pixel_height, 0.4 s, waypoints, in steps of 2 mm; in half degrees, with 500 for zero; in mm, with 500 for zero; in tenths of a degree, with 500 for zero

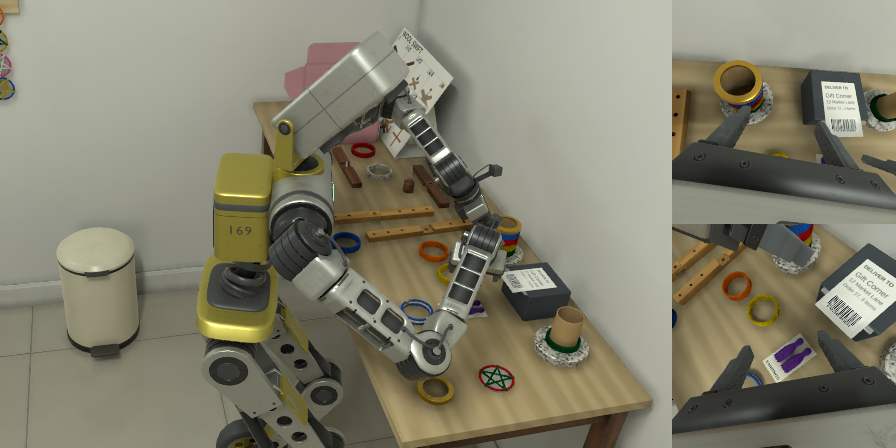R 404 1059 1444, 13 80 58, 97 1 -23, 90. L 467 1032 1584, 63 78 5, 8 0 -100, 90. Base. Camera 1947, 5 55 83, 100 -8 0

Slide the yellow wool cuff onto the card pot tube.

R457259420504478499500 L456200452500473500500 B500500500
